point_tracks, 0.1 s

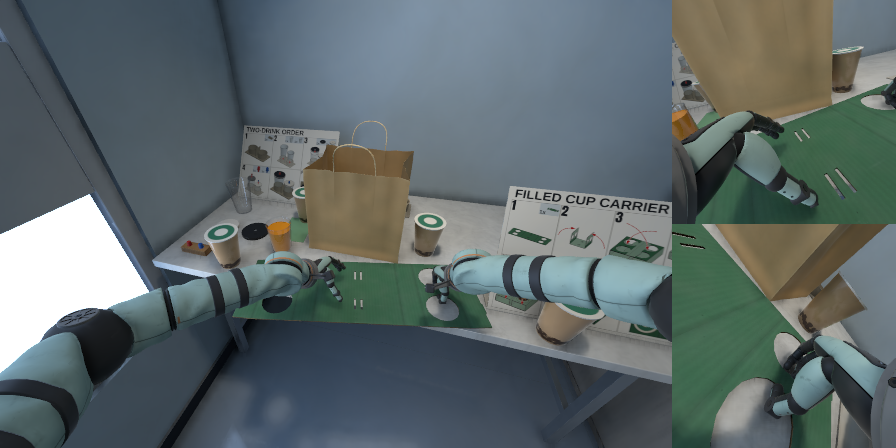R 268 183 701, 2 82 57, 6 -57 82, 14, tips 14 21 90, 14 57 91, 5 37 62. L 12 148 680, 57 66 49, -6 63 -77, 81, tips 13 10 103, 18 -88 104, 3 -89 105. Base. Head 4 22. Camera 549, -1 -82 -57
0: (446.1, 258.3, 0.633)
1: (437.6, 297.2, 0.687)
2: (434.4, 287.3, 0.715)
3: (0.014, 0.021, 0.090)
4: (0.014, 0.057, 0.091)
5: (0.005, 0.037, 0.062)
10: (310.7, 252.5, 0.621)
11: (338.5, 297.2, 0.641)
12: (340.4, 265.8, 0.719)
13: (0.013, 0.010, 0.103)
14: (0.018, -0.088, 0.104)
15: (0.003, -0.089, 0.105)
base: (0.000, 0.000, 0.000)
head: (0.070, 0.384)

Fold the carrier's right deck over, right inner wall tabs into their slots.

0: (445.8, 259.6, 0.635)
1: (437.3, 297.6, 0.691)
2: (434.6, 289.3, 0.714)
3: (0.015, 0.025, 0.090)
4: (0.014, 0.054, 0.092)
5: (0.006, 0.036, 0.062)
10: (310.9, 253.1, 0.624)
11: (338.4, 297.8, 0.643)
12: (340.6, 266.5, 0.721)
15: (0.004, -0.089, 0.105)
head: (0.067, 0.384)
